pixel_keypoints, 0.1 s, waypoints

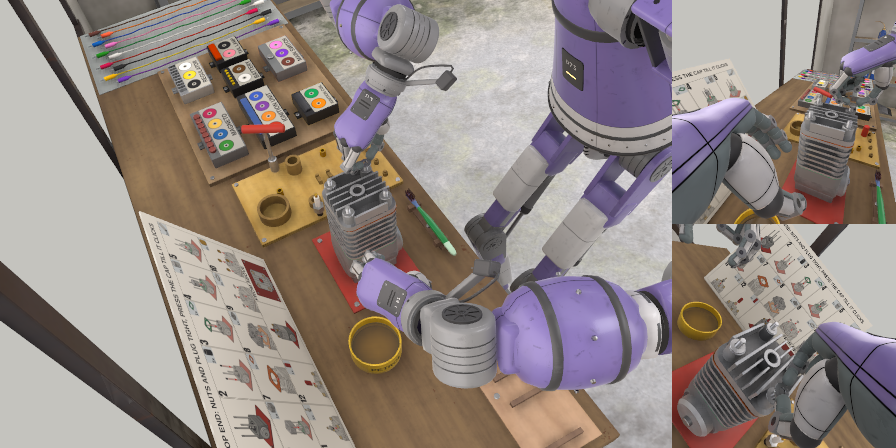R 45 -101 917, 1 53 85, -69 61 -38, 5, tips 17 32 107, 19 60 108, 6 45 64, -10 42 57. L 89 70 781, 24 -3 97, 92 34 -21, 49, tips 15 -15 124, 24 -78 126, 6 -79 125, -10 -41 66. Base. Camera 891, -11 -59 -80

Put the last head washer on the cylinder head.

R529338503530407502522417504t501503498i501496498m500500500r500500500 L548588500581582500539558499t500501500m500500500r500500499 B500500500
